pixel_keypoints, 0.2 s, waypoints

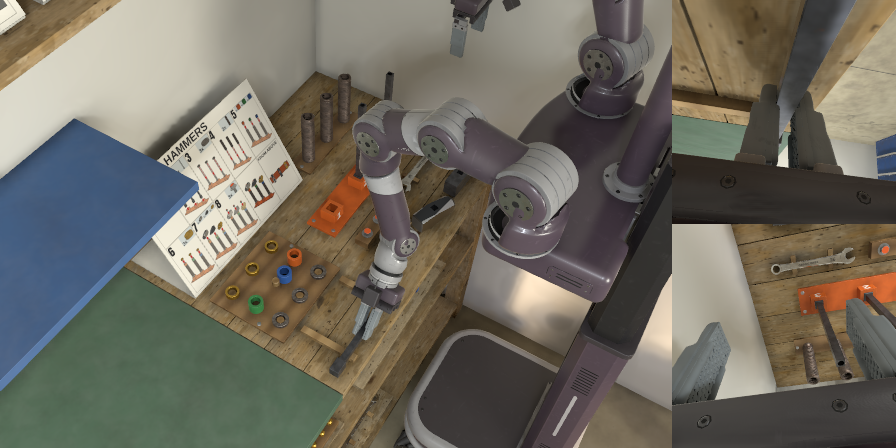R 287 -407 1673, -1 62 78, -53 66 -53, 94. L 58 227 1638, -32 88 34, 84 43 -32, 14. Base. Camera 1452, 1 -62 -79

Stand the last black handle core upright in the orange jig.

R638152500641200500618242500 L545576490530651493521644490 B500500500
